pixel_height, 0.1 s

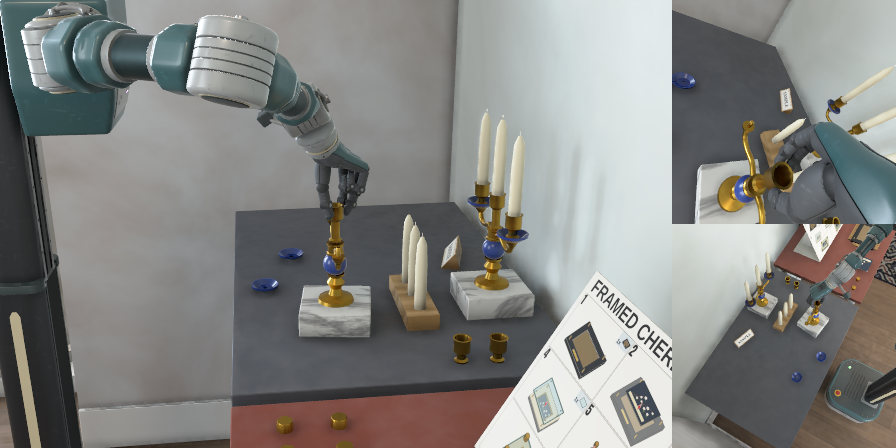R -1 446 1301, -1 100 -1, 63 2 78, 24, tips 14 27 124, 23 67 125, 6 64 125, -10 41 57, -22 42 51. Base. Camera 671, 0 34 94, 100 1 0

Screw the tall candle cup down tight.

R335207226500545499485t503513497i499494498m499494498r500500500l500500499 B500500500
